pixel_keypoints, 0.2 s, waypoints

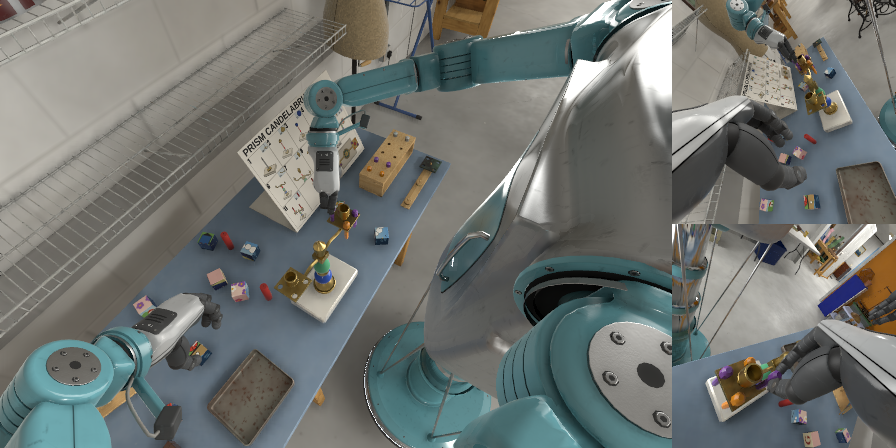R -10 -42 753, 3 58 82, -6 82 -58, 3, tips 15 35 124, 16 60 125, 7 45 62. L -200 173 508, 3 56 83, -21 81 -54, 40, tips 15 -19 124, 24 -74 126, 6 -74 125. Base. Camera 875, -3 -56 -83

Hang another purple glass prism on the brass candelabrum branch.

R493425531495476524495484530t501511496i502489496m500500500 L331630499357705497376640502t500500500i500500500m499501500 B500500500
